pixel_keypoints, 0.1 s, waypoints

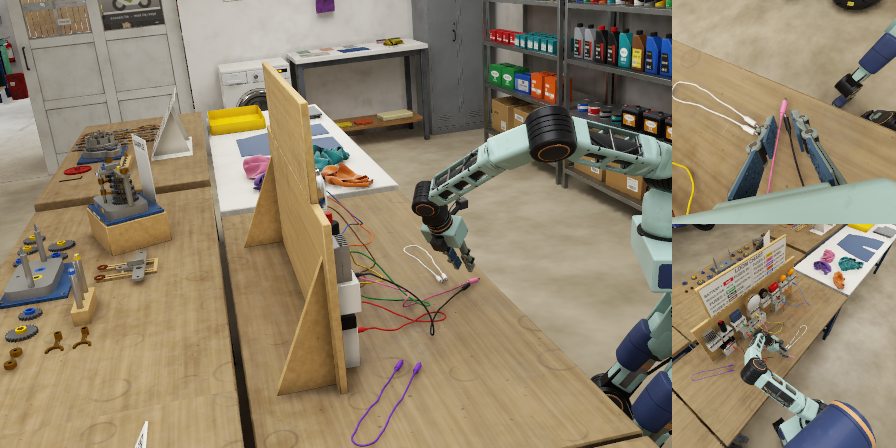R 335 103 1875, 43 58 70, 79 14 -60, 28. Base. Camera 855, -10 -93 -34

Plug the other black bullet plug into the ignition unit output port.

R613530503619565503635570503 B500500500
